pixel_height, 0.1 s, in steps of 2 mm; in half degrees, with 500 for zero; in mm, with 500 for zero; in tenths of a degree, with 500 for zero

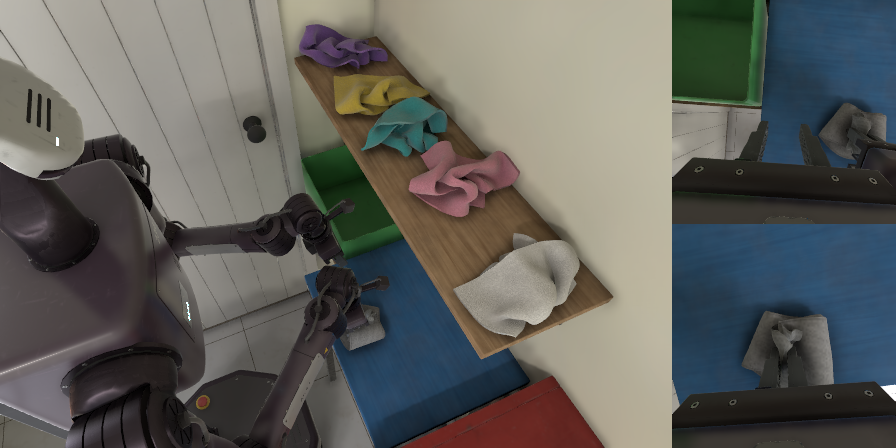R 12 964 451, 22 97 9, 30 2 -95, 8. L -35 887 585, 32 94 12, 37 0 -93, 40. Base. Camera 1800, -4 79 61, 100 5 0

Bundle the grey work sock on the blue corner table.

R357316417500500500499 L337254456 B500500500
